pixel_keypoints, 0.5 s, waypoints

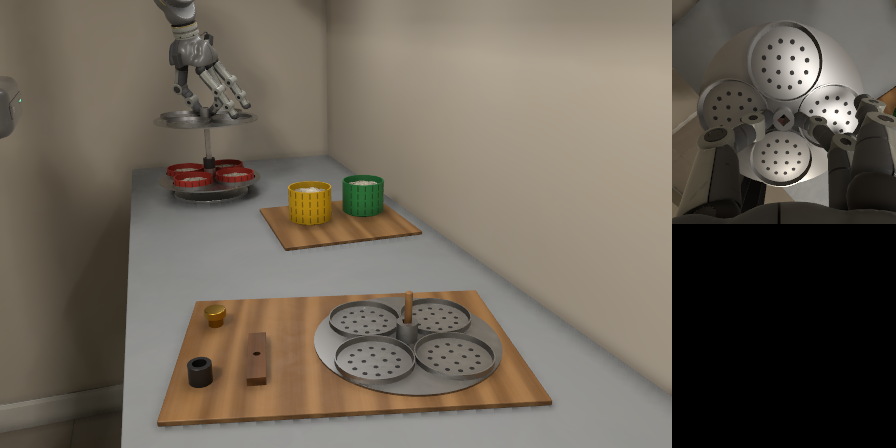R -329 -297 1462, 12 82 55, 93 10 -36, 24, tips 0 -25 175, 30 99 175, 0 22 177, -30 100 175. Base. Camera 434, -1 -94 -33

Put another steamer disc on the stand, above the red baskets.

R359277509365344507375346511t500512496i500500500m500481493r500500500 B500500499
